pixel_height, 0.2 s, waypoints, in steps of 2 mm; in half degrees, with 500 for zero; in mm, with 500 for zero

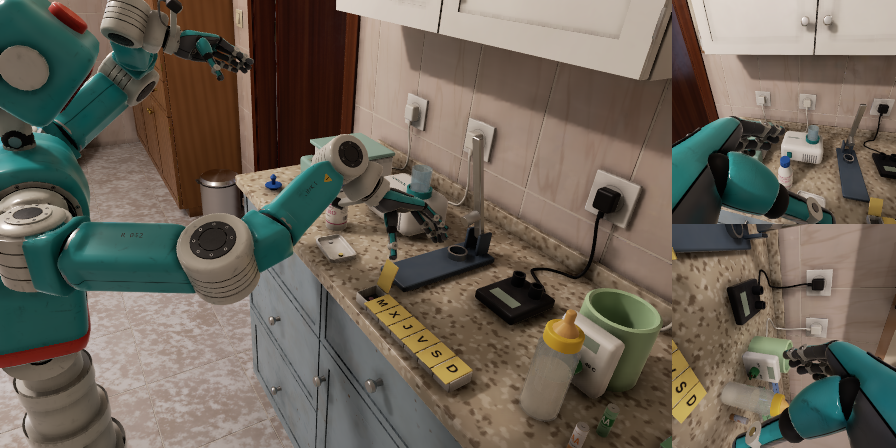R 128 356 581, 34 83 -43, 86 -9 50, 63, tips 10 -8 81, 14 69 82, 3 70 83, -8 70 80, -19 69 68. L -152 164 776, 76 59 -28, -42 11 -90, 63, tips 10 8 81, 14 -69 82, 3 -70 83, -8 -70 80, -19 -69 68. Camera 1377, 2 49 87, 100 -4 0

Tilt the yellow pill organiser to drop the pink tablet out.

R420244507487498505500t500500500r500500500 L233068606500500500500
